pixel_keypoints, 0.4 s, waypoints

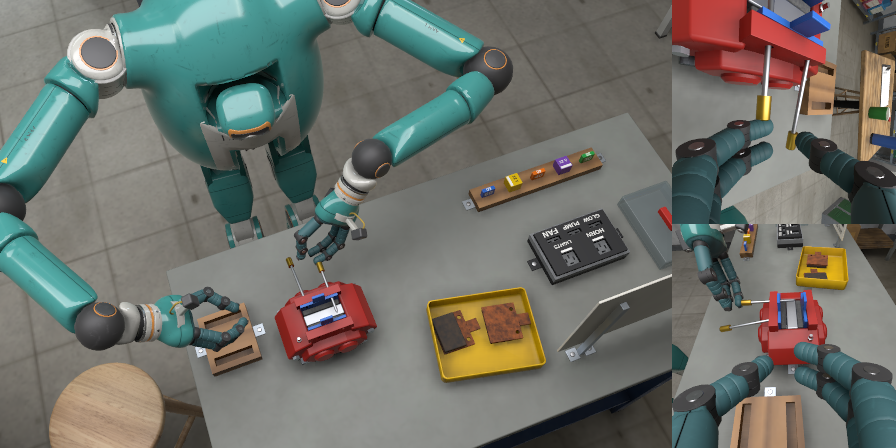R -178 162 1152, 77 3 64, 35 82 -45, 17, tips 0 -18 146, 12 17 146, -12 16 146. L -51 57 1289, -49 74 46, -73 -6 -68, 18, tips 0 18 145, 12 -17 147, -12 -17 147. Base. Camera 2128, -5 -46 -89

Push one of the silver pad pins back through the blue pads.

R334644500t500500500i500499500m500499500 L505479496467548494483549497t500500501i500499501m500500500 B500500500
